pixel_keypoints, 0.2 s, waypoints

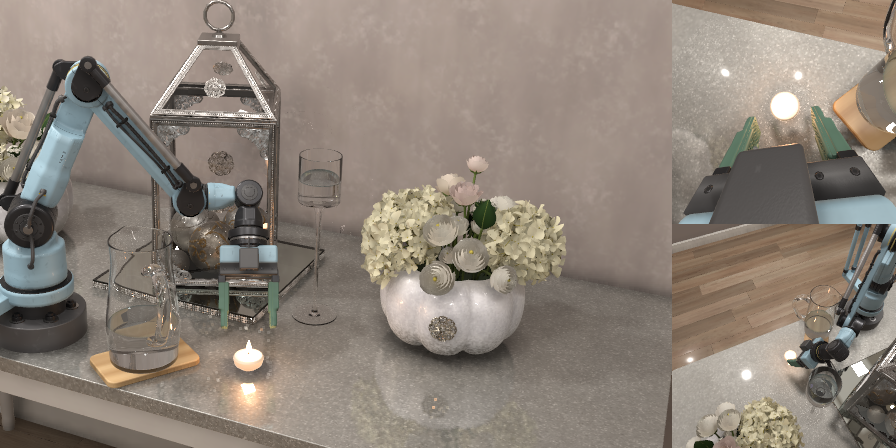R -144 160 1549, 3 97 -24, -99 0 -11, 69. Camera 806, 5 -93 -38

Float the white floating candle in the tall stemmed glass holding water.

R412542499439648499386649499
